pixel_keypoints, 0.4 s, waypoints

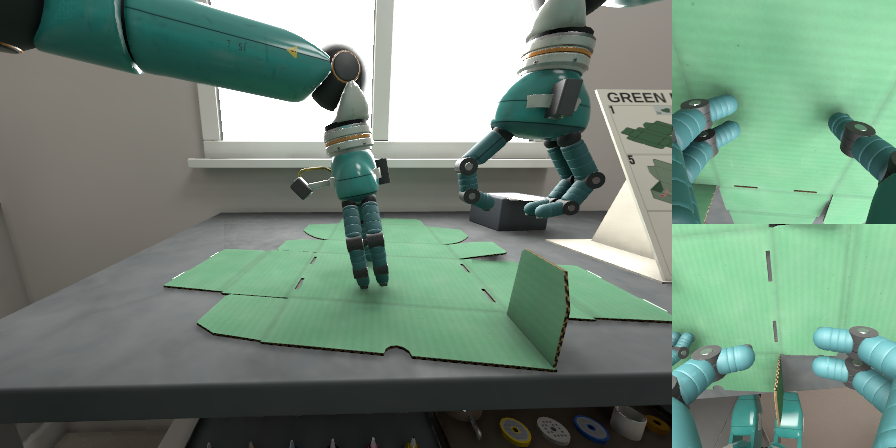R 204 -12 311, -12 96 24, 98 15 -11, 40, tips 0 -29 129, 12 28 131, -12 28 130. L 47 52 360, 20 96 18, 10 -20 97, 70, tips 0 44 144, 12 -43 145, -12 -43 145. Base. Camera 153, 0 -97 -23

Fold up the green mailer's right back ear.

R685352762639472740684482744t500501500i500501501m500500500 L518441500533551511535592502t500500500i500498503m500500501
